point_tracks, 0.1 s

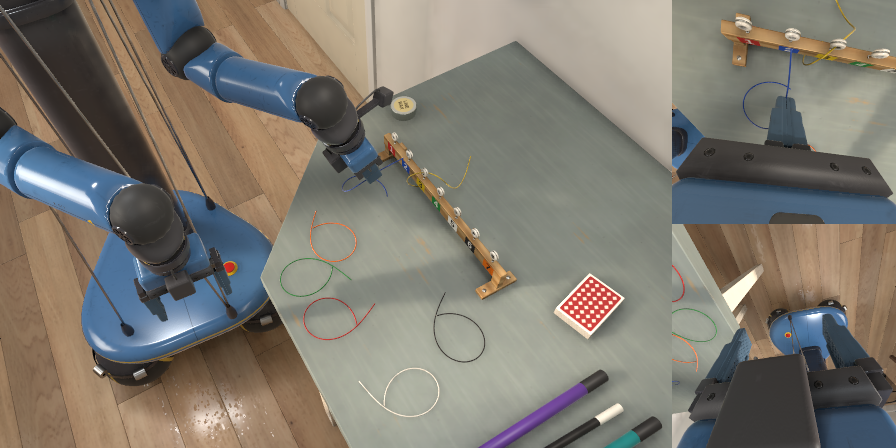R -221 113 905, 8 56 82, -91 37 -17, 94. L 63 -90 1033, 38 38 84, 47 71 -53, 0. Camera 1676, -8 -56 -82
0: (167.8, 256.1, 0.806)
1: (227.0, 281.8, 0.914)
2: (156.9, 310.7, 0.895)
10: (346.2, 137.8, 0.932)
11: (373.4, 176.0, 1.028)
12: (367.8, 168.5, 1.038)

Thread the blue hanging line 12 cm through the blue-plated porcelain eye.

0: (167.7, 256.1, 0.806)
1: (226.9, 281.8, 0.914)
2: (156.8, 310.7, 0.895)
10: (350.8, 134.7, 0.934)
11: (377.6, 173.0, 1.030)
12: (371.9, 165.6, 1.040)
